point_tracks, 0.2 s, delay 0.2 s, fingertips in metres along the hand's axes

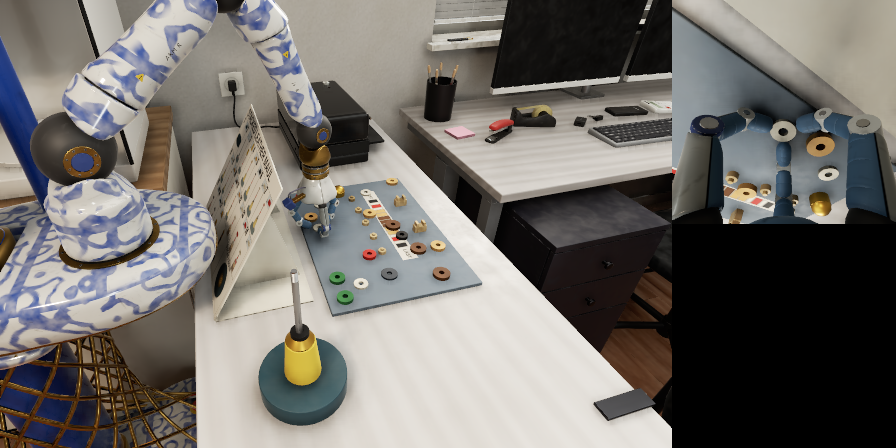R -43 11 1023, 1 82 57, -36 -53 77, 30, tips 0 -22 132, 20 12 132, -21 12 132. Base. Camera 607, -1 -82 -57
0: (315.4, 184.4, 0.954)
1: (320.7, 233.3, 1.004)
2: (314.0, 222.1, 1.043)
3 thumb: (0.000, -0.022, 0.132)
4 index: (0.020, 0.012, 0.132)
5 middle: (-0.021, 0.012, 0.132)
base: (0.000, 0.000, 0.000)

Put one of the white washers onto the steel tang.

0: (315.4, 184.4, 0.954)
1: (319.9, 231.9, 1.008)
2: (314.8, 223.3, 1.038)
3 thumb: (0.000, -0.017, 0.133)
4 index: (0.014, 0.009, 0.132)
5 middle: (-0.015, 0.009, 0.132)
